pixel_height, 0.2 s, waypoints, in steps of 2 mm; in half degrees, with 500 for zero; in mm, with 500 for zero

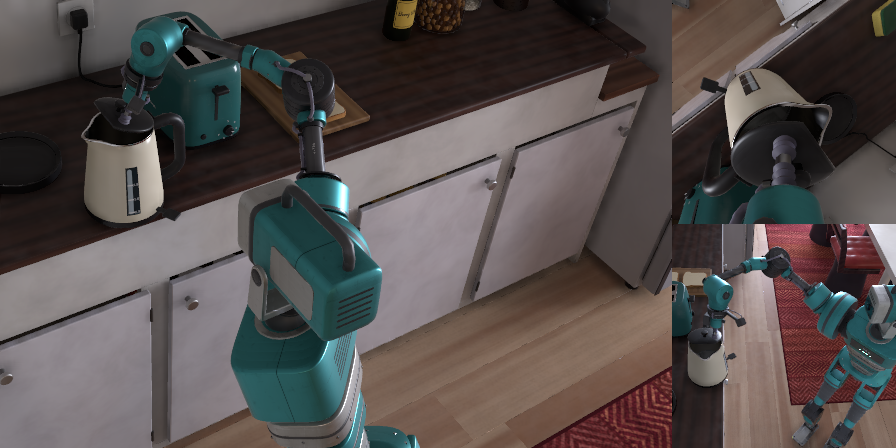R -259 1154 1495, -31 95 -6, -91 -32 -26, 0. Camera 2303, 8 67 74, 99 -12 0

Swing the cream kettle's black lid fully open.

R126116580488500515500
